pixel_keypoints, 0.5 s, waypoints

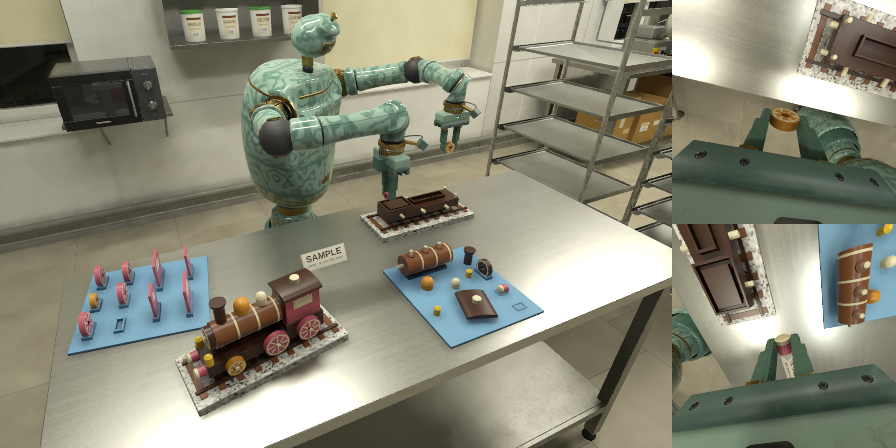R 145 -84 1176, 1 86 52, 43 46 -78, 20. L 385 -267 1471, 1 86 52, -90 23 -36, 37. Base. Camera 719, -1 -85 -52

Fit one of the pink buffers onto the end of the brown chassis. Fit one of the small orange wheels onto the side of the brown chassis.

R554391500548449497554456503 L615330499605383501616380498 B509509499
